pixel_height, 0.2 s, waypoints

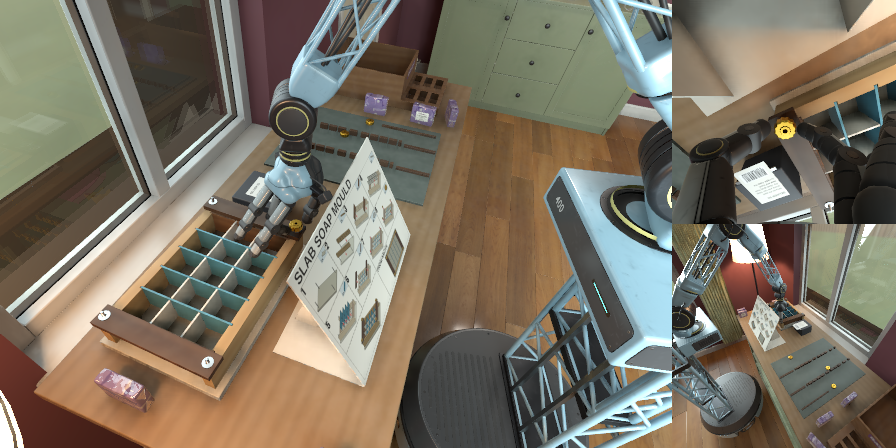R -54 608 591, -1 100 0, -77 0 -64, 35, tips 0 -30 176, 30 124 157, 0 28 178, -30 124 157. Base. Camera 726, 4 72 70, 100 -6 0

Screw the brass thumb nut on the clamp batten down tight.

R295221118500496500501t500500500i500500500m500500500r500500500 B500500500
